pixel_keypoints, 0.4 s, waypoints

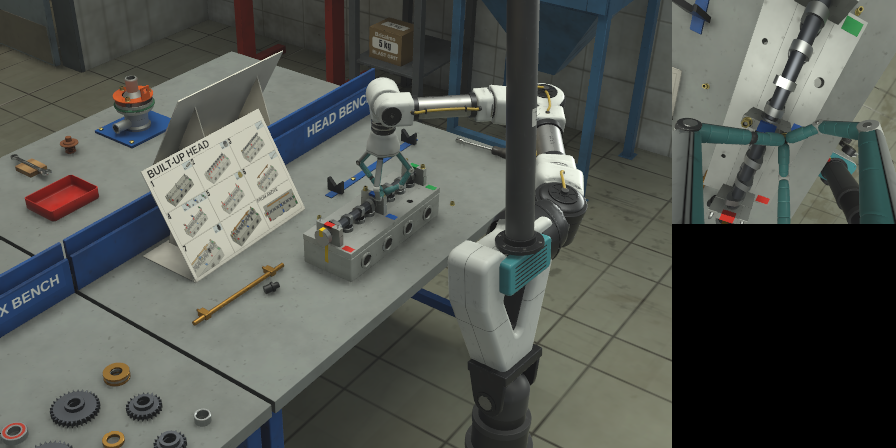R 118 -58 2412, 2 83 55, 72 37 -59, 4, tips 0 -6 164, 8 5 167, -8 4 167. Base. Camera 1388, -2 -84 -54

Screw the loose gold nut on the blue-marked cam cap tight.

R546403500546462500545467500t500505498i489494493m512494492 B500500500
